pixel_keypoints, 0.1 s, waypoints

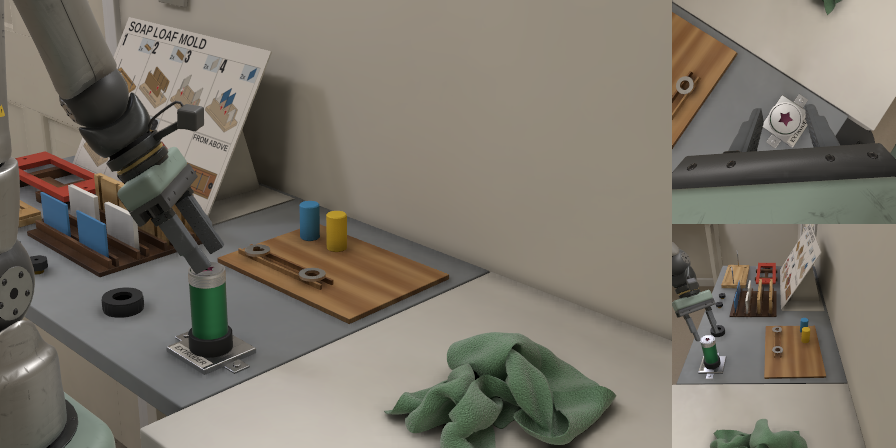R -155 33 1224, 54 81 23, -15 37 -92, 50. Camera 619, -1 -93 -37

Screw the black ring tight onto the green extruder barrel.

R295384524348496531329533525
